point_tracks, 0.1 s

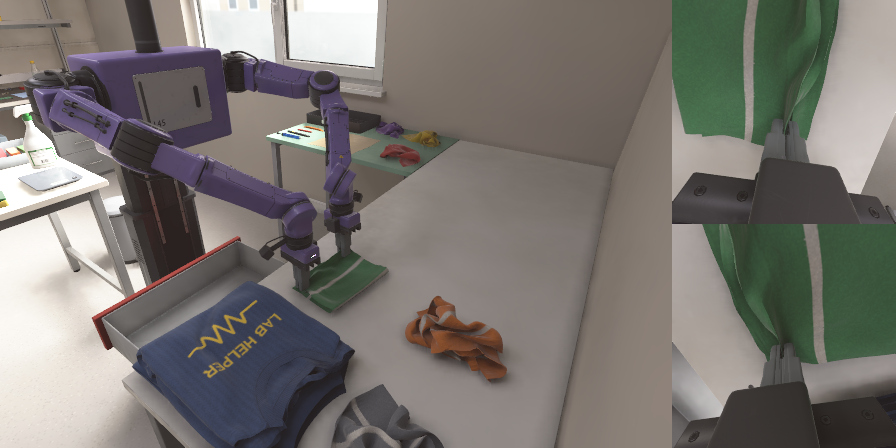R -86 153 962, 2 87 49, 72 33 -61, 3. L 22 75 1065, 6 89 45, -72 -27 64, 5. Base. Camera 1416, 0 -86 -50
0: (298.3, 243.2, 0.903)
1: (298.6, 280.8, 0.969)
2: (304.4, 284.5, 0.955)
10: (340.7, 211.3, 1.011)
11: (339.7, 248.1, 1.073)
12: (346.2, 250.9, 1.057)
base: (0.000, 0.000, 0.000)

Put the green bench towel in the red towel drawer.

0: (298.4, 242.6, 0.902)
1: (298.9, 280.5, 0.967)
2: (304.4, 283.9, 0.954)
10: (340.8, 210.7, 1.010)
11: (340.2, 247.8, 1.070)
12: (345.8, 250.2, 1.057)
